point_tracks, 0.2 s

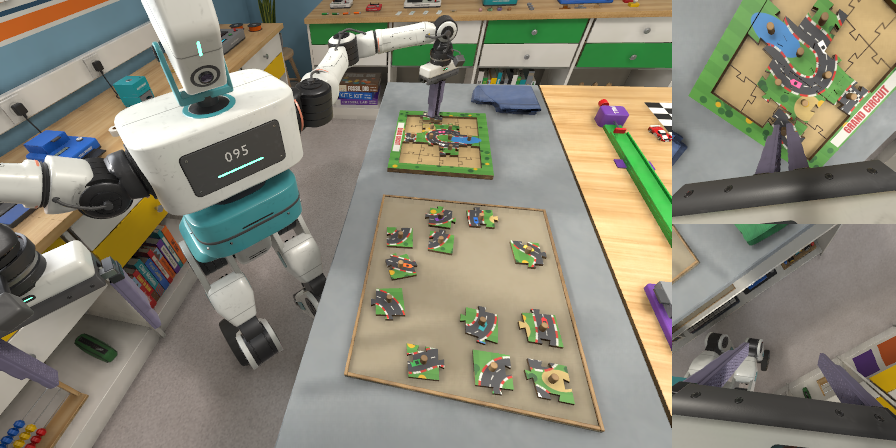R -331 174 476, 8 70 71, -81 47 -36, 128. L 339 -390 1162, 8 70 71, -85 43 -32, 10. Base. Camera 628, -8 -70 -71
0: (43.2, 300.0, 0.390)
1: (154.6, 315.6, 0.503)
2: (43.9, 378.0, 0.449)
10: (437.4, 75.9, 1.077)
11: (429.3, 112.3, 1.157)
12: (435.9, 109.5, 1.167)
base: (0.000, 0.000, 0.000)

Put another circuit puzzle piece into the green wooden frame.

0: (43.1, 300.0, 0.390)
1: (154.5, 315.6, 0.503)
2: (43.9, 378.0, 0.449)
10: (437.4, 76.6, 1.078)
11: (430.5, 112.4, 1.160)
12: (434.9, 110.6, 1.166)
